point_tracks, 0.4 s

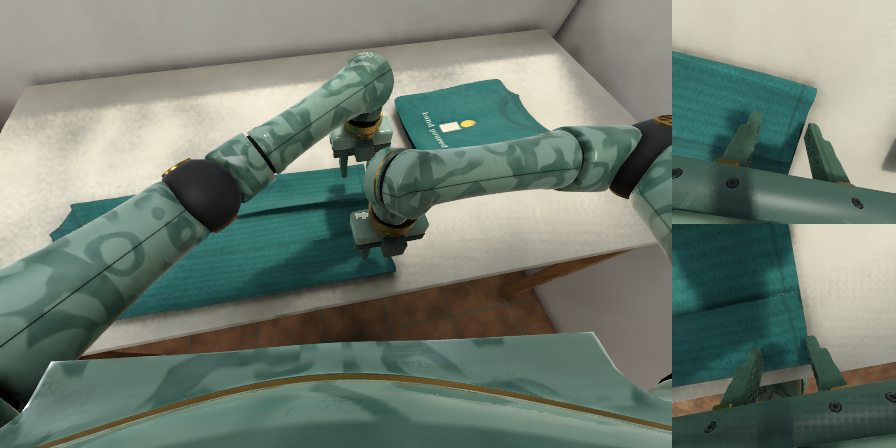R 81 49 502, 1 48 88, 98 -17 9, 46. L 46 -122 591, 0 45 89, 98 -17 8, 47. Base. Camera 1312, 0 -47 -89
0: (389.0, 217.4, 0.396)
1: (360.8, 251.9, 0.499)
2: (394.8, 245.7, 0.504)
10: (360.2, 126.3, 0.484)
11: (370.4, 166.0, 0.594)
12: (340.9, 170.5, 0.588)
base: (0.000, 0.000, 0.000)

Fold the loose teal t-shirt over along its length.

0: (386.1, 223.3, 0.411)
1: (359.4, 255.5, 0.514)
2: (392.4, 249.5, 0.520)
10: (357.3, 134.1, 0.499)
11: (367.7, 171.4, 0.609)
12: (339.0, 175.8, 0.603)
